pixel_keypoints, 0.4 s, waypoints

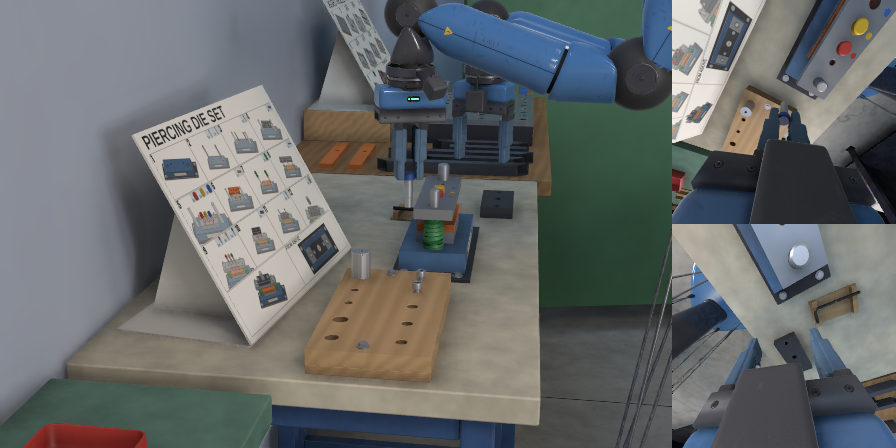R 252 -123 1761, 0 96 28, -88 -13 45, 70. L 105 -78 1476, 0 96 27, 99 -4 13, 17. Base. Camera 513, -1 -96 -28

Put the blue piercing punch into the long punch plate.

R646290500 L604269596608383592596382597 B500500500
